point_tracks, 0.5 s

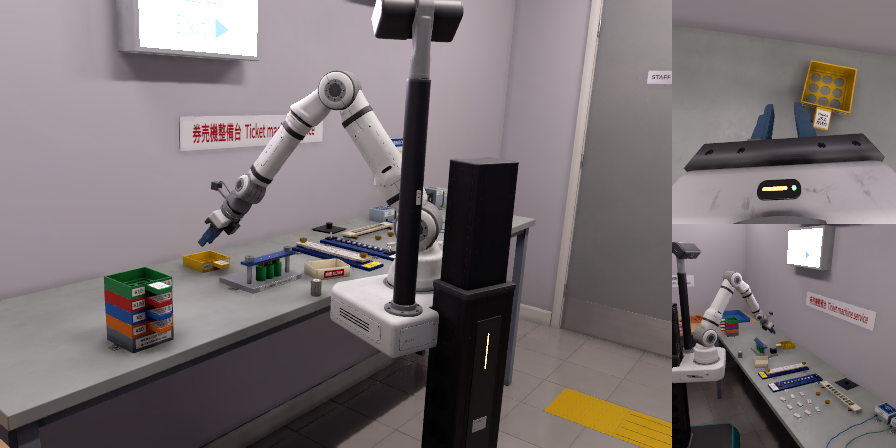R -380 48 1764, -64 65 42, 39 -19 90, 28. Base. Camera 576, 4 -97 -22
0: (228.6, 212.5, 1.714)
1: (200.7, 241.1, 1.742)
2: (210.4, 237.5, 1.786)
base: (0.000, 0.000, 0.000)

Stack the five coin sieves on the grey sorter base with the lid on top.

0: (238.7, 219.2, 1.814)
1: (214.6, 243.3, 1.865)
2: (226.5, 240.5, 1.902)
base: (0.000, 0.000, -0.001)
